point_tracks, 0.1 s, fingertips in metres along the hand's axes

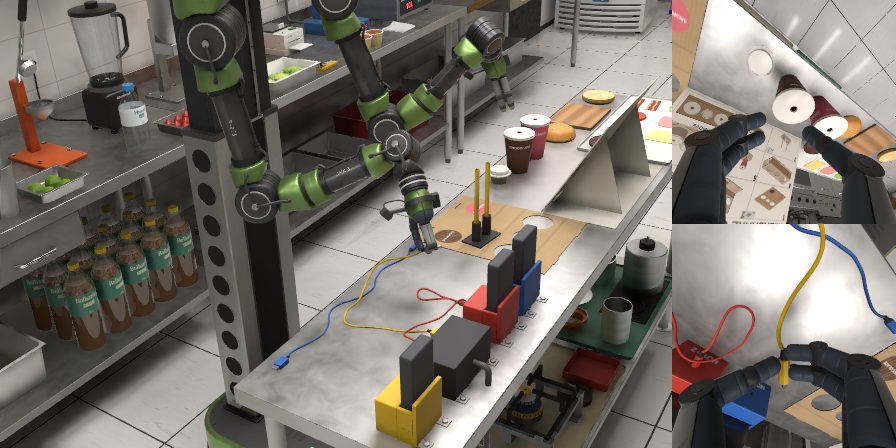R 203 62 1735, 22 88 42, -17 -39 91, 5, tips 0 -12 128, 12 10 130, -12 10 131. L 468 -338 2163, 37 79 48, 6 -54 84, 40, tips 0 29 145, 12 -28 146, -12 -28 147. Base. Camera 965, -7 -88 -47
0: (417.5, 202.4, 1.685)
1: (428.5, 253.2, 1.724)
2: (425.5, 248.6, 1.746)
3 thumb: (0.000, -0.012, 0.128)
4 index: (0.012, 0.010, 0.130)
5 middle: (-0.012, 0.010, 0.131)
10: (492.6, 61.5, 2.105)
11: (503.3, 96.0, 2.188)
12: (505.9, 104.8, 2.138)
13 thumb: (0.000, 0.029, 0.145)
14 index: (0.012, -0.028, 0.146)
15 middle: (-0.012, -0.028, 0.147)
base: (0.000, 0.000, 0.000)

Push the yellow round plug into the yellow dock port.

0: (401.0, 203.9, 1.625)
1: (415.5, 256.8, 1.658)
2: (414.5, 253.0, 1.676)
3 thumb: (0.000, -0.005, 0.124)
4 index: (0.012, 0.004, 0.128)
5 middle: (-0.012, 0.004, 0.127)
10: (492.8, 61.6, 2.106)
11: (503.5, 96.0, 2.189)
12: (506.1, 104.9, 2.138)
14 index: (0.012, -0.027, 0.146)
